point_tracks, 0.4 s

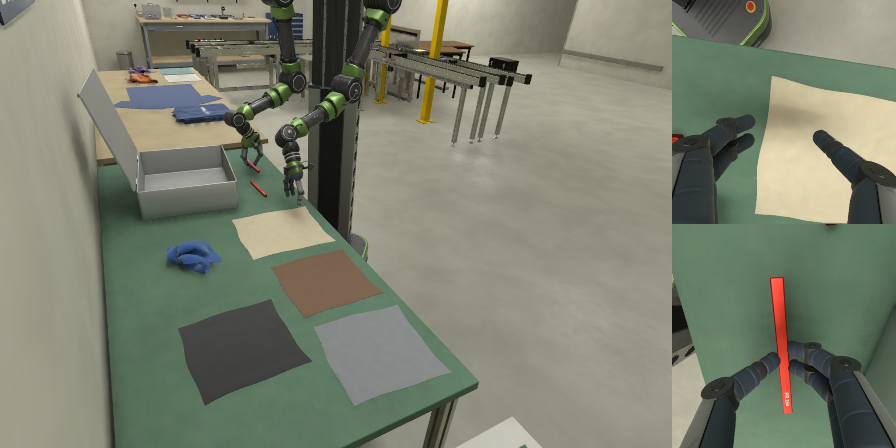R -399 -287 1974, -6 85 52, -84 24 -49, 6, tips 0 -12 145, 12 11 146, -12 11 147. L -163 -106 1631, -4 86 51, 50 47 -73, 63, tips 0 41 145, 12 -39 146, -12 -40 147. Base. Camera 817, 4 -86 -51
0: (249.9, 138.4, 1.912)
1: (253.7, 162.2, 1.981)
2: (248.6, 163.1, 1.968)
3: (0.000, -0.012, 0.145)
4: (0.012, 0.011, 0.146)
5: (-0.012, 0.011, 0.147)
10: (293.4, 167.7, 1.569)
11: (298.2, 200.5, 1.600)
12: (289.2, 191.6, 1.661)
13: (0.000, 0.041, 0.145)
14: (0.012, -0.039, 0.146)
15: (-0.012, -0.040, 0.147)
base: (0.000, 0.000, 0.000)

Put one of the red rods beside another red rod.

0: (257.5, 146.4, 1.831)
1: (260.8, 171.1, 1.897)
2: (256.7, 171.9, 1.887)
3: (0.000, 0.007, 0.136)
4: (0.012, -0.004, 0.140)
5: (-0.012, -0.006, 0.139)
10: (293.4, 167.8, 1.569)
11: (298.2, 200.5, 1.601)
12: (289.3, 191.7, 1.661)
15: (-0.012, -0.039, 0.147)
